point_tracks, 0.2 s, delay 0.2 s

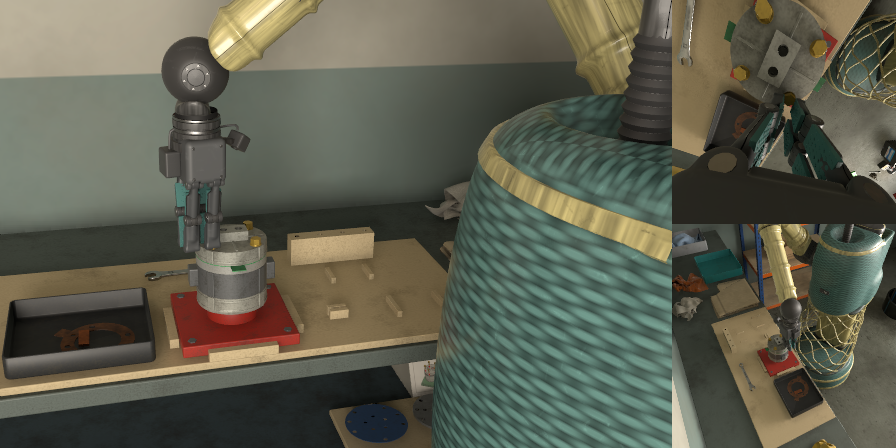R -192 16 1145, -4 93 37, 48 34 -81, 12. Base. Camera 642, 3 -92 -38
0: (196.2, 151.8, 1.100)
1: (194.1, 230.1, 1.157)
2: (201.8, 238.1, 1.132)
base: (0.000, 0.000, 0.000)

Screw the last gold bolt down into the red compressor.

0: (194.7, 151.6, 1.102)
1: (195.7, 229.5, 1.160)
2: (198.3, 237.0, 1.136)
